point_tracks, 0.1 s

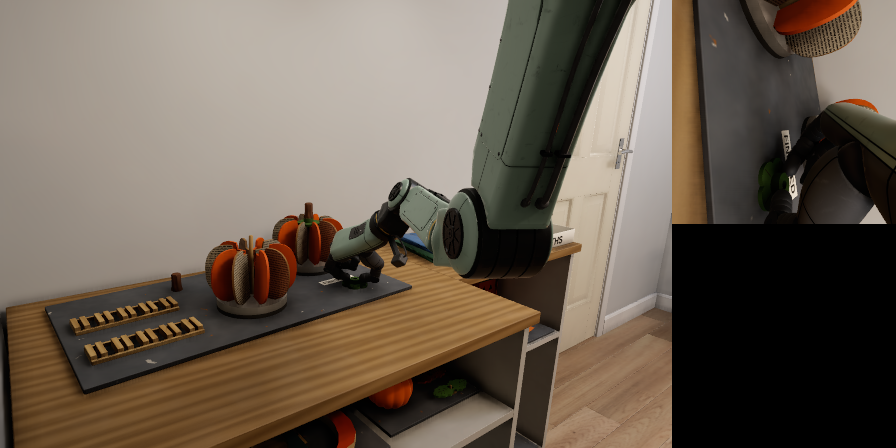R 42 124 1036, 11 70 70, -97 -8 23, 8, tips 23 35 128, 24 74 130, 8 52 87, -13 49 78. Base. Camera 386, 2 -97 -24
0: (349.1, 242.3, 0.952)
1: (360.1, 279.2, 1.033)
2: (347.7, 277.8, 1.039)
3: (0.023, 0.035, 0.128)
4: (0.024, 0.074, 0.130)
5: (0.008, 0.052, 0.087)
6: (-0.013, 0.049, 0.078)
base: (0.000, 0.000, 0.000)

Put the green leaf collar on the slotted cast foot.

0: (349.1, 242.3, 0.952)
1: (359.2, 279.1, 1.033)
2: (348.6, 277.9, 1.039)
3: (0.022, 0.038, 0.127)
4: (0.024, 0.071, 0.129)
5: (0.008, 0.052, 0.083)
6: (-0.013, 0.049, 0.074)
